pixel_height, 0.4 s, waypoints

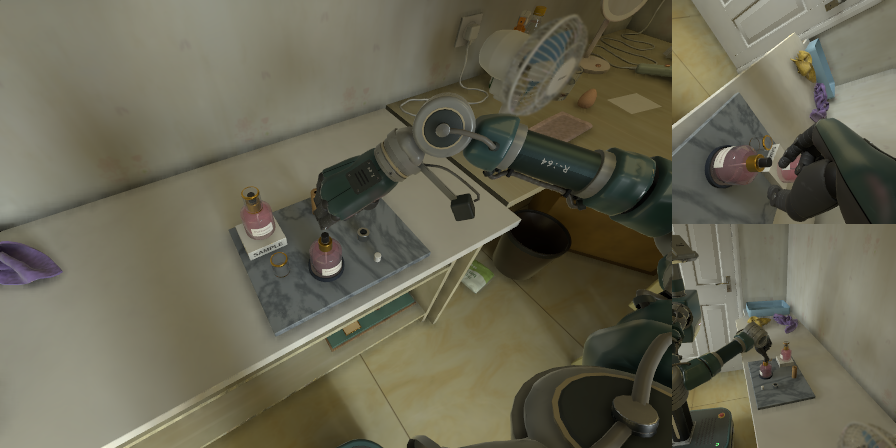R 0 399 339, -26 91 33, -85 -5 -53, 11, tips 15 28 124, 15 66 126, 7 43 74, -10 40 66, -21 39 59. Camera 542, 0 77 64, 100 0 0

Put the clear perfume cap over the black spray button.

R295229131494484495519t500487500i500511500m500500500r500500500l500500500
